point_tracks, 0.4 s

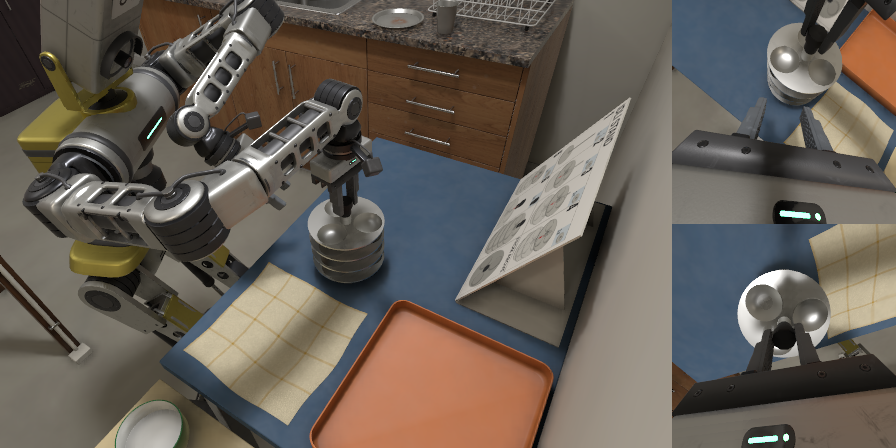R 17 -39 833, 7 71 70, -66 56 -50, 30. L -108 -60 867, 71 53 46, -7 71 -70, 48. Base. Camera 1569, -7 -71 -70
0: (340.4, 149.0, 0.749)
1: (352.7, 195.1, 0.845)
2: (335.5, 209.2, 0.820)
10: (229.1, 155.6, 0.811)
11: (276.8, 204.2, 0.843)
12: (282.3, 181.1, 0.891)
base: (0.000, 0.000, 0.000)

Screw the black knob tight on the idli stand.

0: (340.4, 150.9, 0.750)
1: (349.9, 203.8, 0.832)
2: (339.3, 203.4, 0.835)
10: (229.2, 155.8, 0.811)
11: (276.9, 204.4, 0.843)
12: (282.4, 181.3, 0.891)
